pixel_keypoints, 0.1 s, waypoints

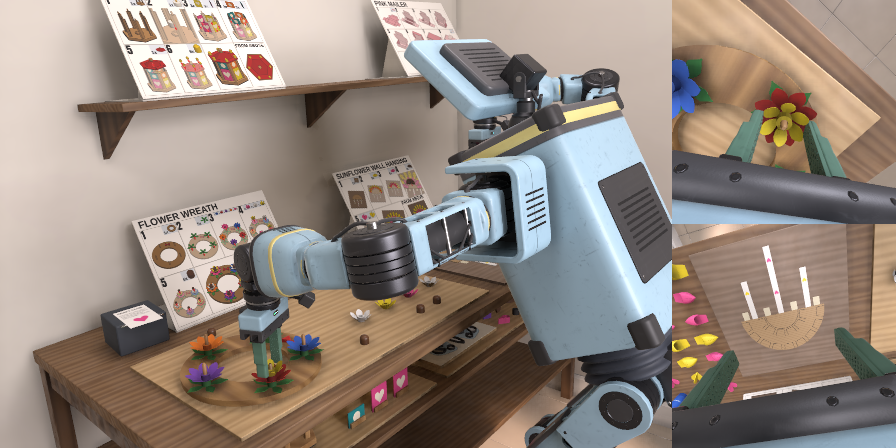R 449 -167 1749, 6 96 26, -69 23 -69, 110. L -126 265 1104, 7 97 25, -36 26 -90, 47. Base. Camera 600, -6 -96 -26

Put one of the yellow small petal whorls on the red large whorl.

R647356500 L427619500424721496442692504 B500499500
